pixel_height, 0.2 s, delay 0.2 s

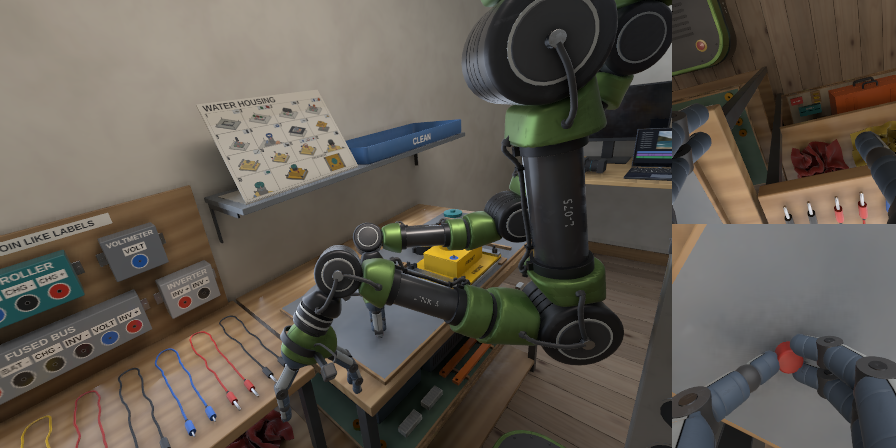R 26 549 664, 0 100 5, 6 -5 100, 7, tips 0 -11 144, 12 13 146, -12 13 146. L -99 462 408, 0 100 -1, -92 -1 -38, 109, tips 0 64 146, 12 -63 147, -12 -63 147. Base. Camera 586, -5 35 94, 99 16 0

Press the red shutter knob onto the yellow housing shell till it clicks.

R383292129501516499493t500521489i500481491m500481491 L320395124500500500501t500500500i500500501m500500500 B500500500
